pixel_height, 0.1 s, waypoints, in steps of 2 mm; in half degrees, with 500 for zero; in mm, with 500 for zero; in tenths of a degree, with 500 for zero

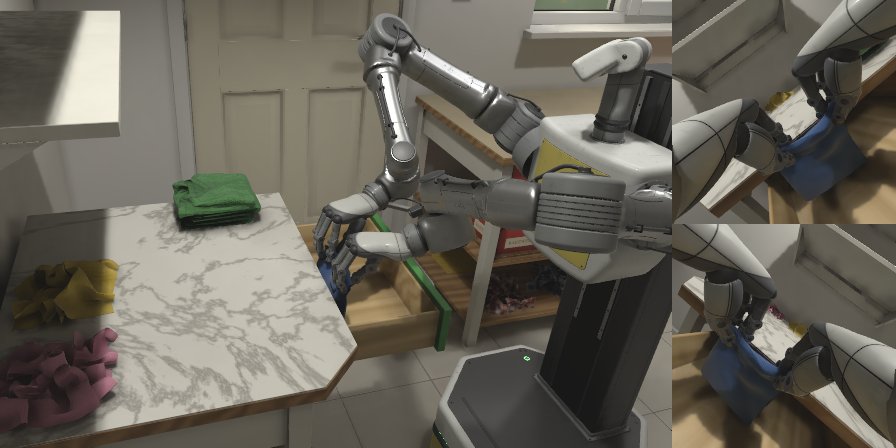R 16 649 1033, -38 89 -24, -75 -45 -48, 0, tips 16 39 136, 27 53 136, 6 56 137, -11 52 132. L 47 648 943, -46 89 -3, 88 46 7, 0, tips 17 -39 135, 27 -55 136, 6 -54 136, -11 -52 132. Base. Camera 1457, 2 49 87, 100 -5 0

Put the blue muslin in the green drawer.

R334262394504500492500t503523492i496488496m500493496r500500500 L350287394501500491500t502480492i495512495m500506496r500500500 B501500500
